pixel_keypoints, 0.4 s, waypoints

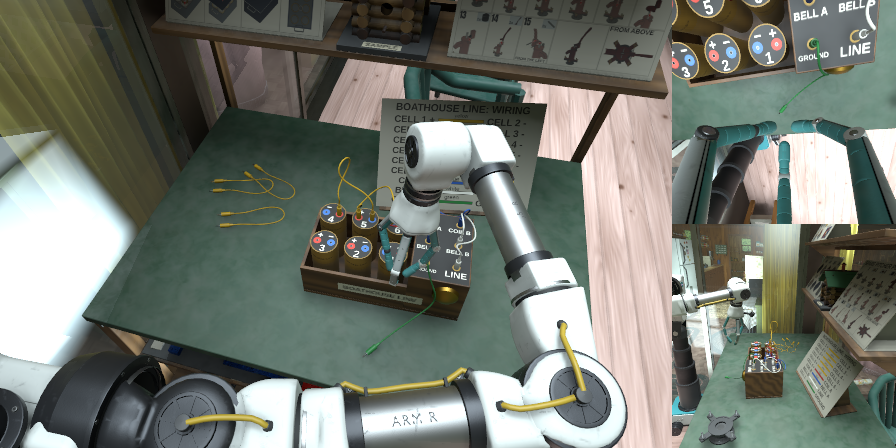R 117 93 858, -9 69 72, 61 61 -50, 22, tips 0 -17 199, 15 9 200, -15 9 199. Base. Camera 992, -3 -62 -78

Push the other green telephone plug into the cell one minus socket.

R558546505533607484550612511t500500500i500500500m500500500 B500500500
